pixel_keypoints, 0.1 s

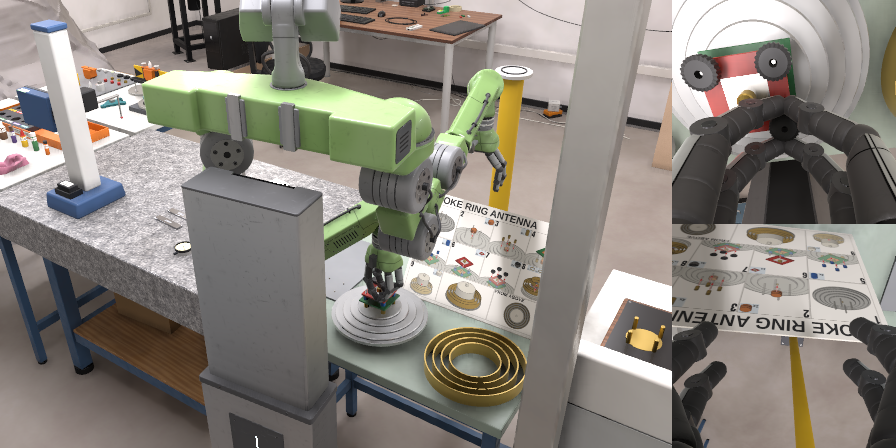R 370 -117 1760, 2 86 50, -88 -22 41, 100, tips 18 -58 146, 18 58 147, -18 58 147, -18 -58 147. L 120 178 1700, 2 86 50, 71 34 -61, 0, tips 19 5 146, 18 -5 146, -18 -5 146, -18 6 147. Base. Camera 1139, -2 -86 -50

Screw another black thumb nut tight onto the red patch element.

R642370500662439499616426501t500500501i500500500m500500500r500500500 L546543500551605501541601500t500508501i500492500m500492500r500506500 B500500500
